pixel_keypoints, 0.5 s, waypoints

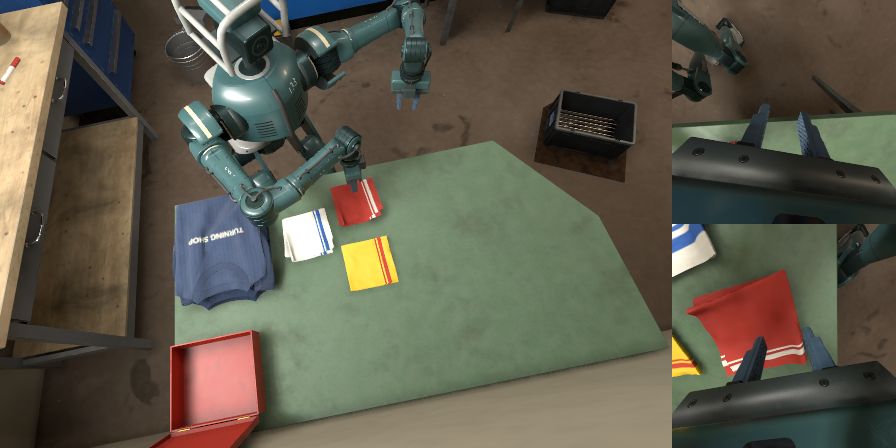R 54 -139 1129, 11 44 89, -19 -87 45, 49. L 229 -383 1106, 9 38 92, 99 7 -12, 38. Base. Camera 1843, -8 -38 -92

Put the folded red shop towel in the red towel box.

R514413537518457533514432533 L574278500 B500500500
